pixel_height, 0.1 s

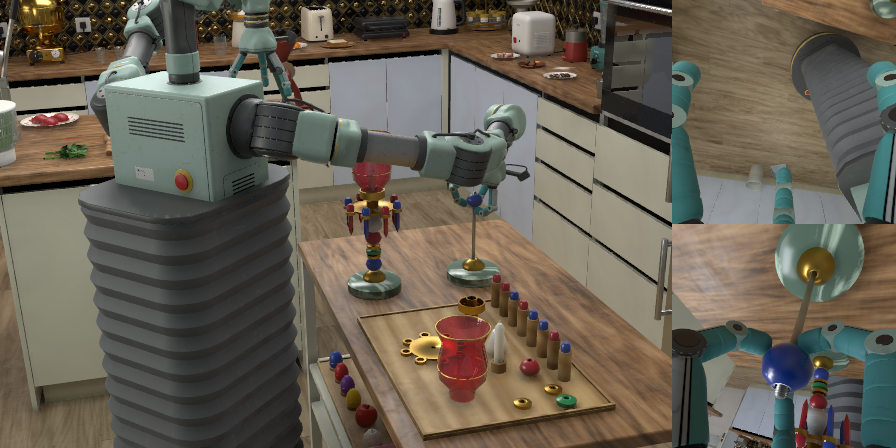R 296 706 2009, -26 93 26, -51 9 -85, 25, tips 0 -20 131, 18 11 132, -18 11 131. L -201 435 2174, 0 100 0, 83 0 -55, 142, tips 0 82 147, 71 -41 147, -71 -41 147. Base. Camera 883, -1 34 94, 100 4 0

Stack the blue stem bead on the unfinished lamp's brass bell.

R470214159517501510497t500500500i498499499m501499499 L260087448500500500500 B500500500
